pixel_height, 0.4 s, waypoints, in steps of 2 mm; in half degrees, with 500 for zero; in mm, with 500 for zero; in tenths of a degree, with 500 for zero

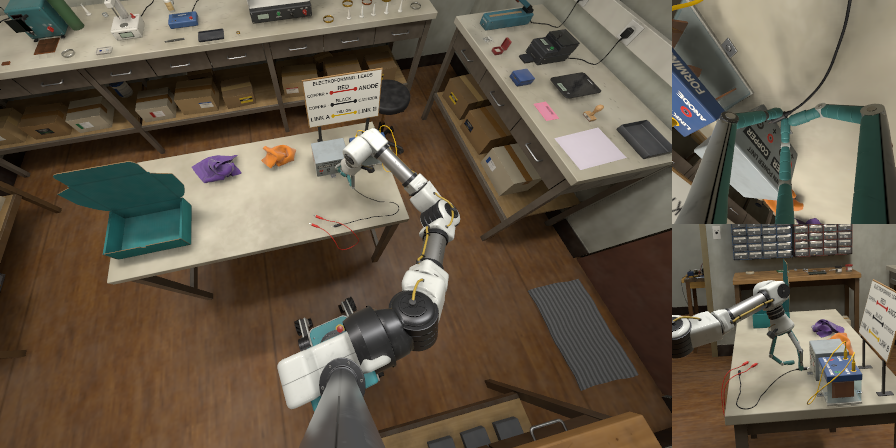R 48 950 663, -7 94 33, -74 18 -65, 9, tips 0 -9 200, 12 7 167, -8 7 200. Base. Camera 1820, 0 92 40, 100 0 0

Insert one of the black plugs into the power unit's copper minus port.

R346173436500500500491t500510497i500500500m511486494 B500500500
